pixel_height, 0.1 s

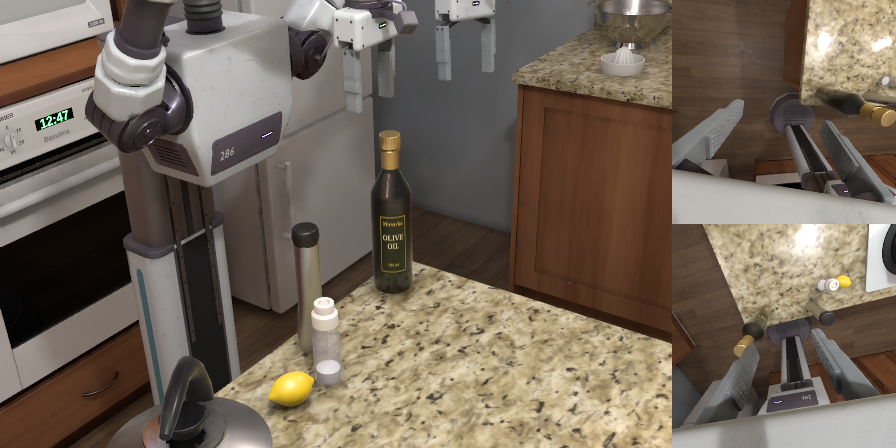R 30 417 1202, 0 100 0, -60 0 -80, 70. L 209 465 1481, 2 98 -18, -76 -10 -65, 104. Camera 807, -2 46 89, 100 5 0

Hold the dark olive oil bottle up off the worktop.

R374098389500498500500 L460081322486515499500
